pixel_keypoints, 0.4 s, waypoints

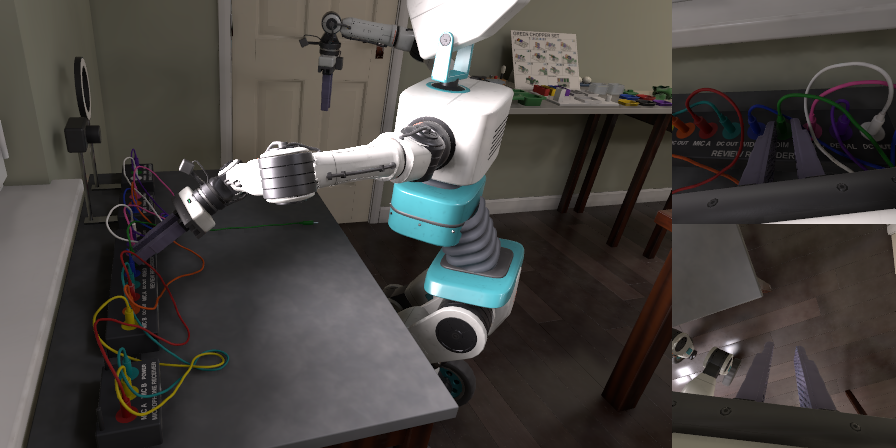R -35 -395 1668, -8 87 48, 14 -47 87, 30. L -412 63 1043, -77 63 -10, -47 -45 76, 21. Base. Camera 1370, 9 -88 -47

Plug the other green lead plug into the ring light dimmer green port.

R490275469490335469494329469 L366449488321498501325513495 B500500500
